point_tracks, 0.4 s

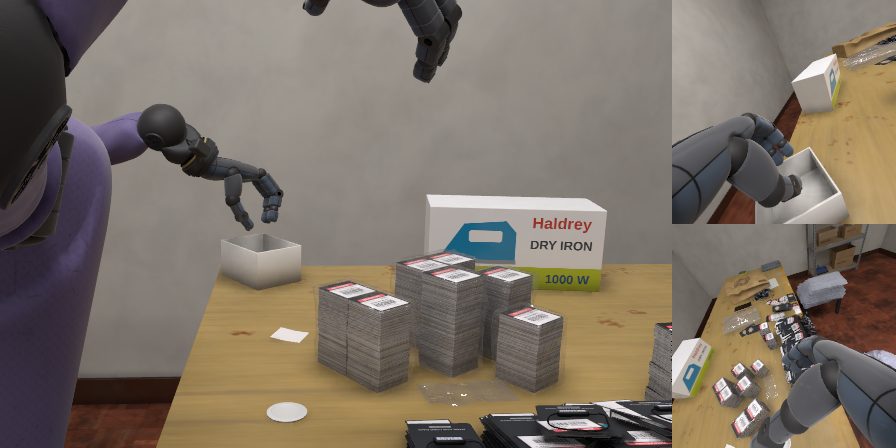R 28 -148 516, -3 47 88, 85 48 -22, 83, tips 17 -11 104, 26 92 107, 7 92 107. L -124 -10 1085, 31 95 9, -74 30 -60, 24, tips 17 -20 105, 26 -60 106, 7 -60 106. Camera 326, 1 -98 -21
0: (387.4, -116.5, 0.411)
1: (314.5, 0.1, 0.528)
2: (431.1, 56.1, 0.505)
3: (0.017, -0.011, 0.104)
4: (0.026, 0.092, 0.107)
5: (0.007, 0.092, 0.107)
10: (232.6, 144.7, 1.075)
11: (245.7, 220.9, 1.072)
12: (268.3, 212.8, 1.098)
13: (0.017, -0.020, 0.105)
14: (0.026, -0.060, 0.106)
15: (0.007, -0.060, 0.106)

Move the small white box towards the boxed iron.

0: (387.5, -116.4, 0.410)
1: (314.8, 0.3, 0.528)
2: (431.5, 56.2, 0.505)
10: (211.9, 147.8, 1.065)
11: (224.7, 224.8, 1.062)
12: (247.8, 216.5, 1.089)
